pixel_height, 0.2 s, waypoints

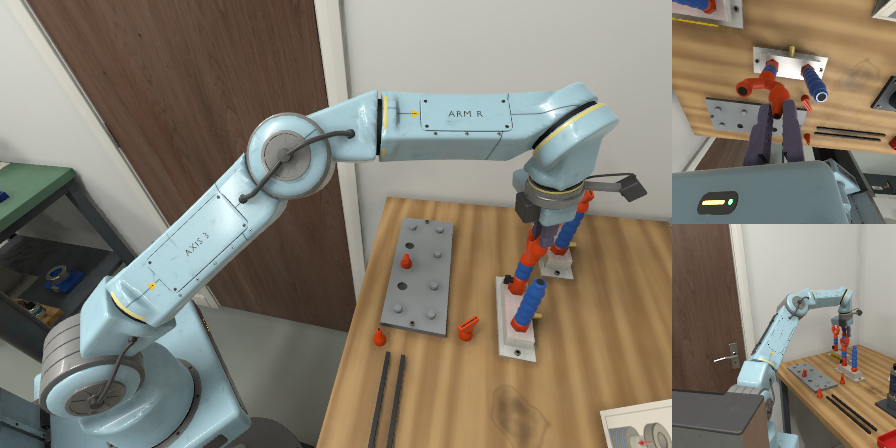R 278 419 369, 17 99 -1, 6 -2 -100, 12. Camera 633, -8 69 72, 99 12 0

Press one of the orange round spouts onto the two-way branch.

R543239208500500500488
